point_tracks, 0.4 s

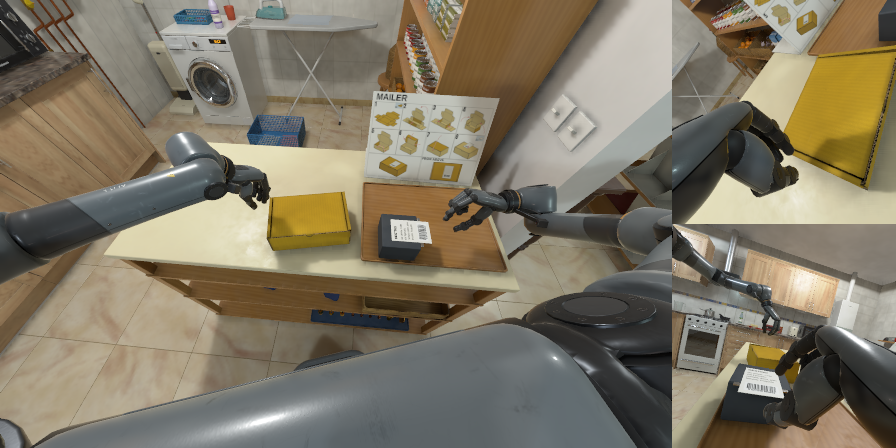R 328 -11 634, -69 59 42, -72 -63 -29, 24, tips 17 15 124, 25 68 125, 6 44 75, -13 40 67. L -221 -64 634, -6 65 76, -50 64 -59, 14, tips 17 -31 124, 25 -62 125, 6 -62 125, -14 -62 121. Base. Head -12 55. Camera 1477, 0 -57 -82
0: (492.9, 191.7, 0.584)
1: (455.5, 224.2, 0.640)
2: (446.6, 214.2, 0.627)
3: (0.017, 0.015, 0.124)
4: (0.025, 0.068, 0.125)
5: (0.006, 0.044, 0.075)
6: (-0.013, 0.040, 0.067)
10: (246.7, 164.4, 0.543)
11: (252.5, 203.9, 0.624)
12: (261.0, 196.9, 0.645)
13: (0.017, -0.031, 0.124)
14: (0.025, -0.062, 0.125)
15: (0.006, -0.062, 0.125)
16: (-0.014, -0.062, 0.121)
base: (0.000, 0.000, 0.000)
head: (-0.209, 0.959)

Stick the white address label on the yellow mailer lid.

0: (491.2, 194.3, 0.592)
1: (452.6, 224.3, 0.644)
2: (446.4, 216.8, 0.634)
3: (0.017, 0.023, 0.124)
4: (0.025, 0.067, 0.125)
5: (0.006, 0.043, 0.075)
10: (246.6, 164.4, 0.543)
11: (252.5, 203.9, 0.624)
12: (261.0, 196.9, 0.644)
14: (0.025, -0.063, 0.125)
15: (0.006, -0.063, 0.125)
head: (-0.212, 0.957)
